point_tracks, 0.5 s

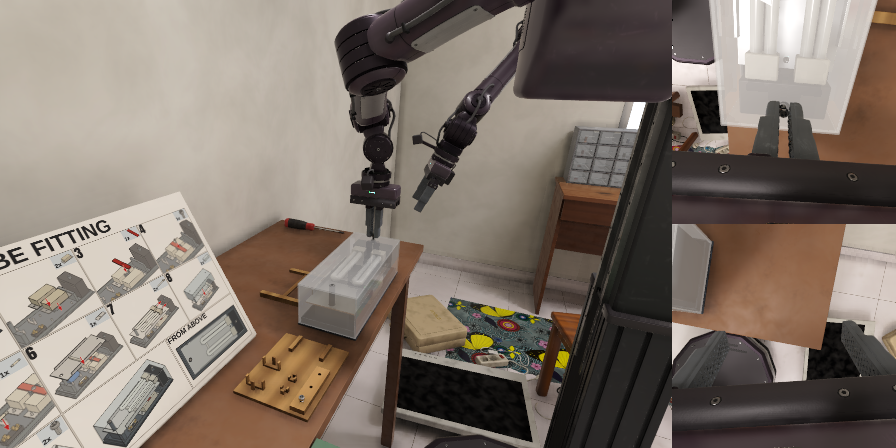R 227 -64 1047, -43 82 37, 15 -34 93, 104. L 93 20 934, -1 94 34, -91 -15 38, 8. Base. Camera 454, 2 -94 -35
0: (440.6, 161.6, 1.002)
1: (418.4, 206.6, 0.989)
2: (416.3, 193.9, 1.104)
10: (374.9, 183.5, 0.893)
11: (367.2, 230.1, 0.939)
12: (377.9, 231.9, 0.928)
base: (0.000, 0.000, 0.000)

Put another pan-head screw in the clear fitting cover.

0: (440.6, 161.6, 1.002)
1: (418.4, 206.6, 0.989)
2: (416.2, 193.9, 1.104)
10: (374.9, 185.2, 0.893)
11: (368.6, 231.8, 0.939)
12: (376.4, 233.2, 0.931)
